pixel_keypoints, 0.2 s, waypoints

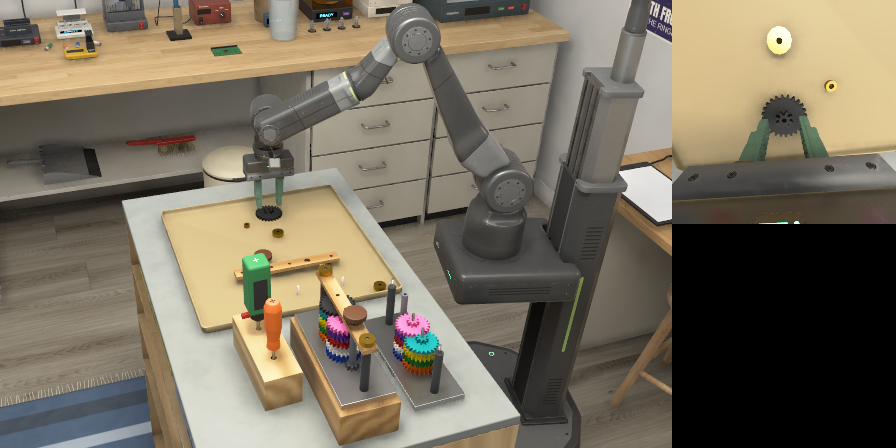R -159 -54 1982, -3 84 54, -95 15 -28, 36. Base. Camera 1084, 3 -84 -55

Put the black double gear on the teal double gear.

R432406504444470504421475504 B501500500
